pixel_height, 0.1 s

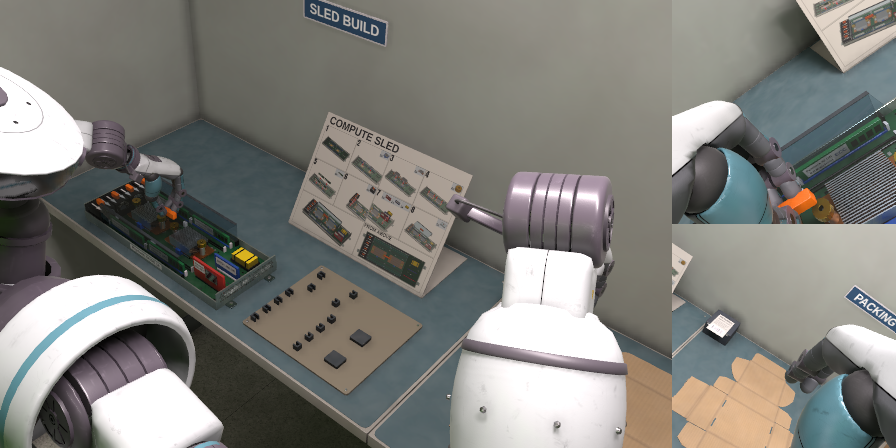R 266 602 614, 0 100 0, 67 0 75, 119, tips 21 -14 152, 30 130 154, 6 130 155. L -384 1045 1431, -1 100 3, -66 2 -75, 6, tips 22 -45 153, 34 -71 154, 10 -71 155. Base. Camera 1133, 1 60 80, 100 -2 0

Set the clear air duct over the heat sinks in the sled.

R549319531t500500500i500500500 L165208084502500498494t504469487i497515494m498517491 B500500500
